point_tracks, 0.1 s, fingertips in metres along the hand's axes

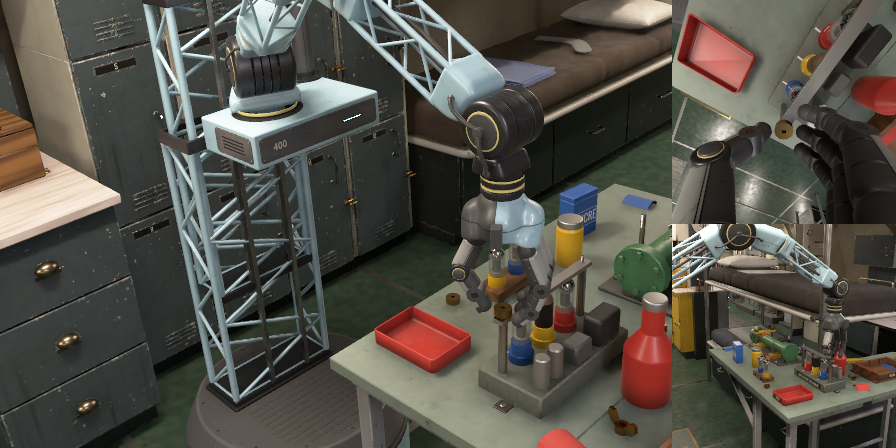R 246 112 1183, 10 89 45, 94 6 -33, 33, tips 0 -29 176, 30 26 178, 0 27 179, -30 27 178. Camera 826, -9 -89 -45
0: (501.6, 227.1, 1.130)
1: (484.1, 297.7, 1.192)
2: (520.1, 301.0, 1.175)
3 thumb: (0.000, -0.029, 0.176)
4 index: (0.030, 0.026, 0.178)
5 middle: (0.000, 0.027, 0.179)
6 ring: (-0.030, 0.027, 0.178)

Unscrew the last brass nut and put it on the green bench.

0: (501.7, 227.2, 1.130)
1: (486.8, 294.2, 1.200)
2: (517.6, 305.0, 1.167)
5 middle: (0.000, 0.026, 0.179)
